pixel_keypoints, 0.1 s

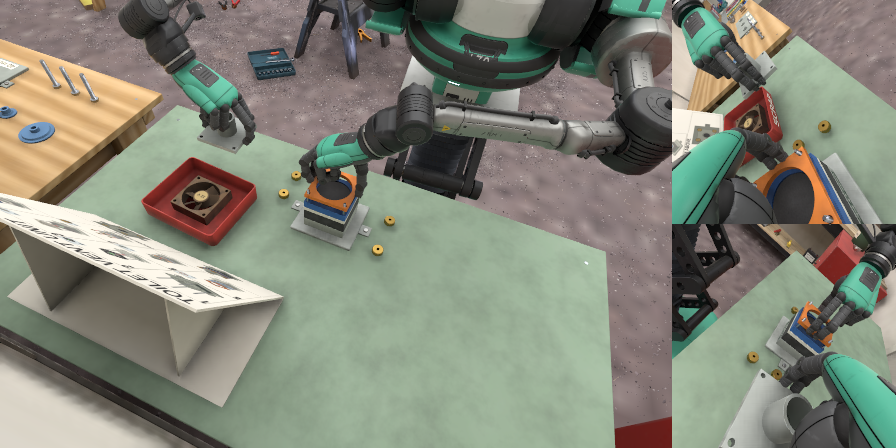R -214 -187 717, -8 60 80, 92 35 -17, 79, tips 15 -2 125, 24 92 125, 7 93 125, -10 43 56, -22 42 51. L -1 -77 679, -9 61 78, 92 35 -17, 79, tips 15 0 125, 23 -94 126, 6 -94 125, -10 -43 56, -22 -42 51. Camera 1421, 7 -60 -80

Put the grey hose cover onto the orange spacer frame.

R393277449384354455423374456t501519501i499489500m500492500r500500500l501500500 L505361502519449504479427500t500478500i499512501m500510499r500501500l501501500
